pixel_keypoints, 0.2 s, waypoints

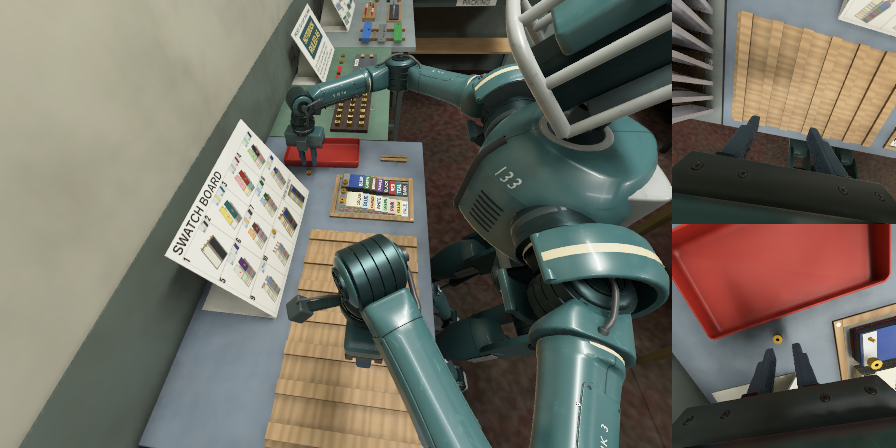R -86 -202 985, 6 61 79, 98 12 -17, 24. L 46 174 474, 6 61 79, 13 -79 60, 66. Base. Camera 1515, -5 -61 -79

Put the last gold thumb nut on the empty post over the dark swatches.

R467364516466410513479411515 L530619500 B500500500
